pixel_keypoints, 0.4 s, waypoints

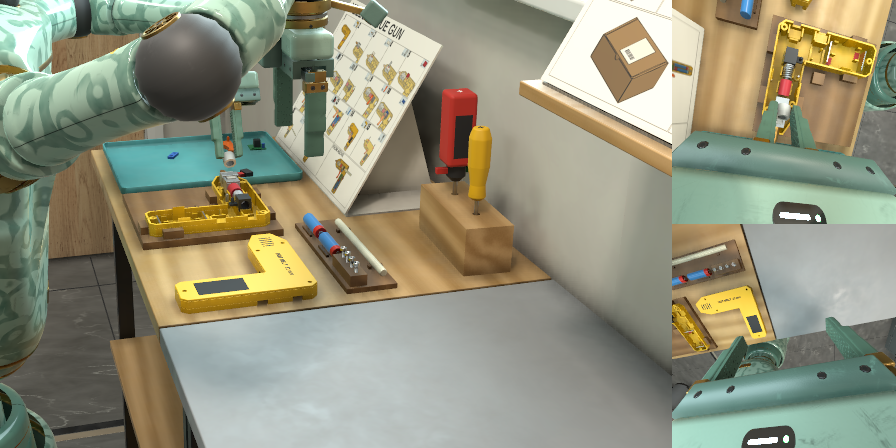R -43 -107 1252, -2 93 37, 32 36 -88, 110. L -170 -117 1748, 11 99 -5, -95 9 -29, 19. Base. Camera 616, 2 -93 -36

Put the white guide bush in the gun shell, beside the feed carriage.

R462202500 L394318476396420452417419452 B500500500
